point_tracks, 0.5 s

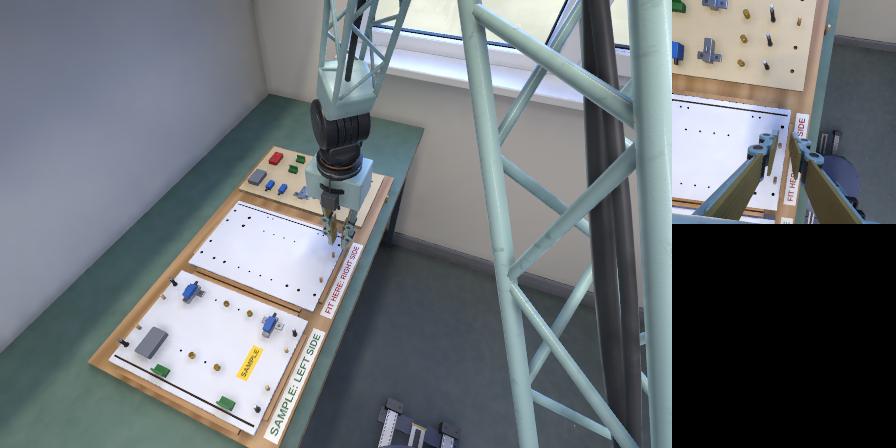R 8 33 823, 0 63 78, 93 29 -24, 22. Camera 750, 0 -63 -78
0: (338.2, 204.3, 0.729)
1: (330.3, 233.5, 0.828)
2: (345.7, 238.4, 0.818)

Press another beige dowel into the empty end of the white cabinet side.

0: (368.0, 172.6, 0.786)
1: (357.4, 203.5, 0.884)
2: (372.0, 207.8, 0.874)
